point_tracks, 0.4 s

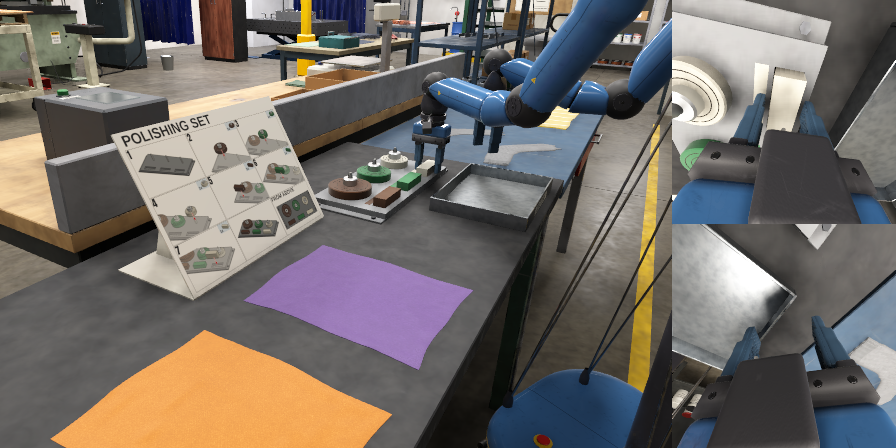R 426 -226 1478, -2 91 42, -30 -40 86, 70. L 261 -163 1473, -3 91 41, 86 23 -45, 48. Base. Camera 487, 2 -91 -41
0: (490.9, 101.3, 1.428)
1: (493.5, 148.1, 1.439)
2: (476.2, 139.6, 1.517)
10: (431.4, 123.9, 1.424)
11: (438.4, 167.9, 1.458)
12: (415.9, 163.6, 1.489)
base: (0.000, 0.000, 0.000)

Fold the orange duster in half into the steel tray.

0: (489.1, 101.3, 1.425)
1: (491.8, 148.2, 1.436)
2: (474.4, 139.6, 1.513)
10: (431.6, 121.3, 1.421)
11: (438.5, 165.4, 1.456)
12: (416.0, 161.2, 1.486)
